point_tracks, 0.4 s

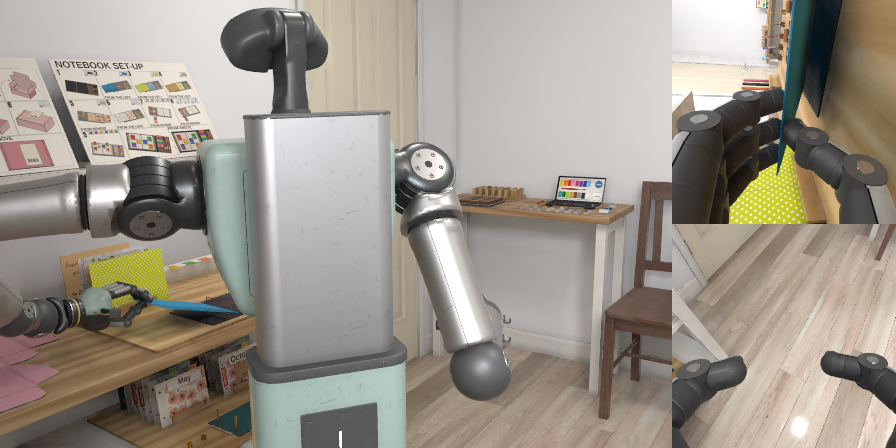R 324 265 1626, 12 36 93, 99 0 -13, 48, tips 0 -34 129, 23 103 129, 0 32 131, -23 100 131. L -437 174 1444, 62 -4 78, -4 100 8, 0, tips 0 7 145, 23 -7 146, 0 -7 146, -23 -7 147. Base. Camera 1300, -3 -98 -19
0: (467.2, 318.2, 1.515)
1: (450.4, 328.5, 1.631)
2: (477.9, 329.0, 1.622)
3: (0.000, -0.034, 0.129)
4: (0.023, 0.103, 0.129)
5: (0.000, 0.032, 0.131)
6: (-0.023, 0.100, 0.131)
10: (89.2, 308.9, 1.350)
11: (138.7, 305.5, 1.445)
12: (138.8, 296.6, 1.443)
13: (0.000, 0.007, 0.145)
14: (0.023, -0.007, 0.146)
15: (0.000, -0.007, 0.146)
16: (-0.023, -0.007, 0.147)
base: (0.000, 0.000, 0.000)

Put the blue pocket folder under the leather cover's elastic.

0: (467.1, 318.2, 1.515)
1: (450.3, 328.5, 1.631)
2: (477.9, 329.0, 1.622)
5: (0.000, 0.032, 0.130)
6: (-0.023, 0.103, 0.128)
10: (103.3, 305.7, 1.376)
11: (150.5, 306.8, 1.470)
12: (151.2, 298.0, 1.470)
13: (0.000, -0.007, 0.138)
14: (0.023, 0.002, 0.143)
15: (0.000, 0.002, 0.142)
16: (-0.023, 0.002, 0.143)
